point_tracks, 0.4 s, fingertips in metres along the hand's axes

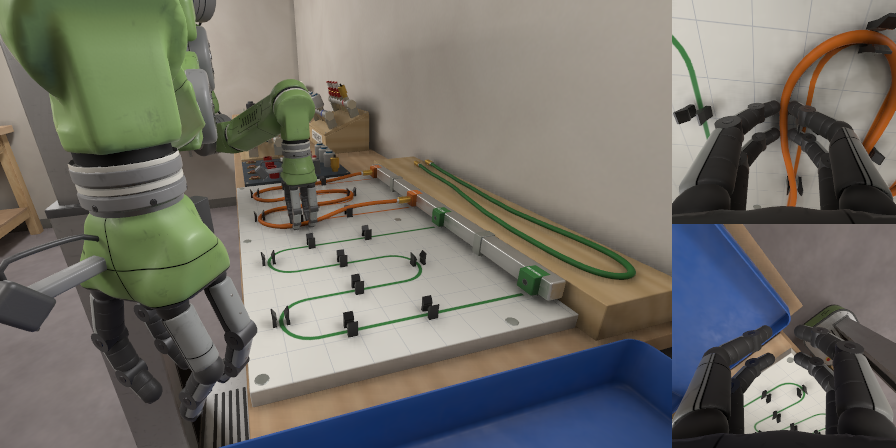R -119 121 287, 4 92 40, -92 -12 37, 24, tips 18 -20 147, 18 19 147, -18 20 147, -18 -20 147. L -77 -9 820, 4 92 40, -32 -36 87, 7, tips 19 11 148, 18 -12 148, -18 -12 148, -18 13 148. Base. Camera 299, -3 -92 -40
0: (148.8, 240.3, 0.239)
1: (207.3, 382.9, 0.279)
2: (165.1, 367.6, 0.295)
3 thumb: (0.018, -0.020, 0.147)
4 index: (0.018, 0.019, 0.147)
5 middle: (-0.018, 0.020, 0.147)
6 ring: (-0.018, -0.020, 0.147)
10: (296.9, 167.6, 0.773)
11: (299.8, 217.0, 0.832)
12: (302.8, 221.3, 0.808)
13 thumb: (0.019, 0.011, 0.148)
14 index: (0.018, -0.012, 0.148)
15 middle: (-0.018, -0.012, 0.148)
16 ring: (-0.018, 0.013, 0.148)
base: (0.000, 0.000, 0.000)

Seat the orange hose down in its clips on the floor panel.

0: (149.8, 240.6, 0.239)
1: (208.4, 383.3, 0.279)
2: (165.5, 367.7, 0.296)
4 index: (0.018, 0.020, 0.147)
10: (296.5, 161.4, 0.768)
11: (299.8, 212.0, 0.825)
12: (301.9, 215.1, 0.807)
13 thumb: (0.019, -0.004, 0.141)
14 index: (0.018, 0.008, 0.139)
15 middle: (-0.018, 0.008, 0.140)
16 ring: (-0.018, -0.008, 0.140)
